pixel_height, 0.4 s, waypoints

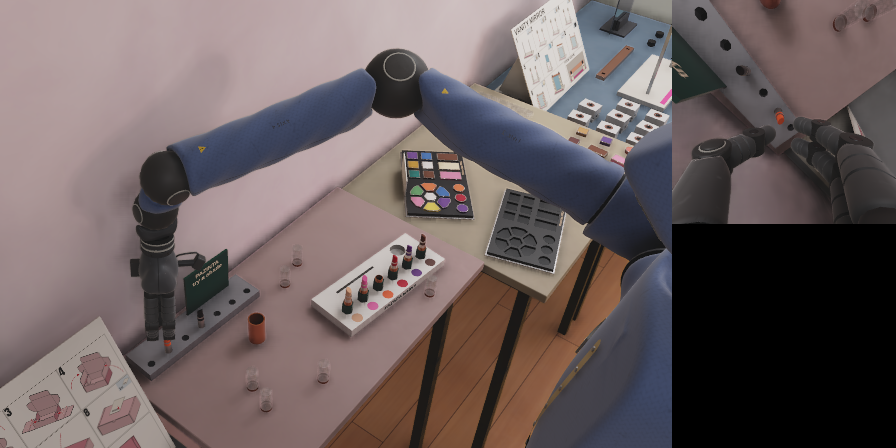R -292 1110 943, -5 99 -16, 20 -15 -97, 21, tips 0 -22 177, 15 21 178, -15 21 178. Camera 1211, 3 66 75, 100 -4 0

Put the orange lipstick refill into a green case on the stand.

R162338056500500500501t500500499i500500500m500500500
